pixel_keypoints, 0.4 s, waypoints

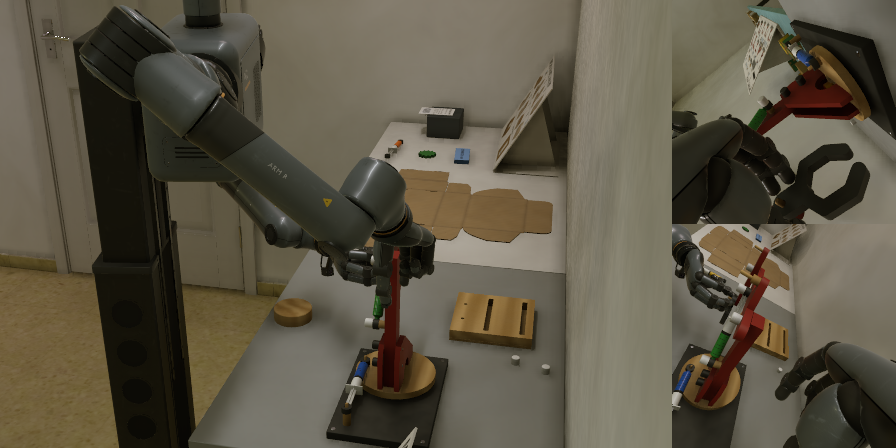R 93 95 1272, 1 91 41, 56 -34 75, 34, tips 17 11 123, 27 81 125, 6 44 75, -13 41 66. L 101 87 1647, 96 11 -25, 28 -35 89, 33, tips 17 -22 123, 26 -71 125, 6 -71 124, -13 -40 63. Base. Camera 907, -1 -91 -41

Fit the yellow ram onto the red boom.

R563483500551605499571582501t500500500i500500500m500500500r500500500 L487553501550556503543574500t500500500i500501500m500501500r500500503 B500500500
